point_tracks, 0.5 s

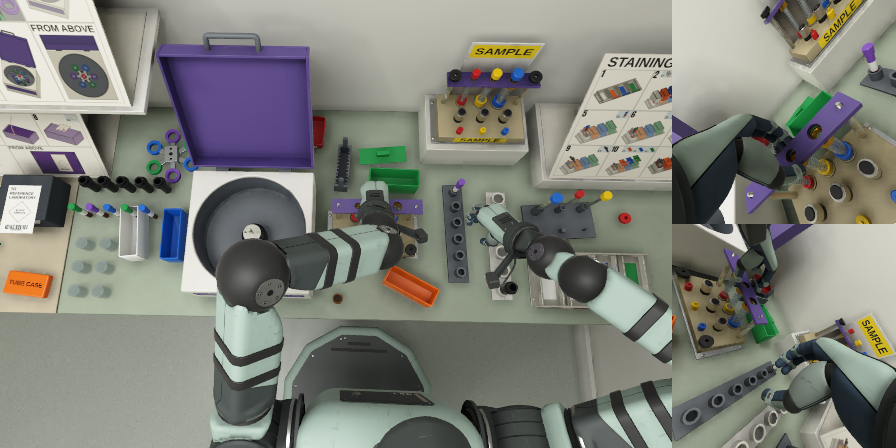R 290 13 882, -1 24 97, -40 -89 21, 32, tips 13 17 104, 20 61 105, 5 61 105, -8 34 55. L 89 -41 942, 3 23 97, 0 97 -23, 27, tips 13 -18 104, 20 -58 105, 6 -58 105, -8 -36 46. Base. Camera 1036, 0 -25 -97
0: (500.0, 214.5, 0.766)
1: (483.8, 241.0, 0.877)
2: (471.7, 218.3, 0.888)
3: (0.013, 0.017, 0.104)
4: (0.020, 0.061, 0.105)
5: (0.005, 0.061, 0.105)
6: (-0.008, 0.034, 0.055)
10: (380.3, 186.9, 0.825)
11: (376.6, 214.7, 0.936)
12: (376.0, 193.8, 0.947)
13: (0.013, -0.018, 0.104)
14: (0.020, -0.058, 0.105)
15: (0.006, -0.058, 0.105)
16: (-0.008, -0.036, 0.046)
base: (0.000, 0.000, 0.000)

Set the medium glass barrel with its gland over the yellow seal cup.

0: (499.9, 214.5, 0.766)
1: (483.7, 241.1, 0.877)
2: (471.7, 218.4, 0.888)
3: (0.013, 0.016, 0.104)
5: (0.005, 0.062, 0.105)
10: (380.0, 187.9, 0.830)
11: (376.3, 212.2, 0.943)
12: (375.9, 197.8, 0.950)
13: (0.015, -0.036, 0.100)
14: (0.019, -0.049, 0.103)
15: (0.005, -0.049, 0.102)
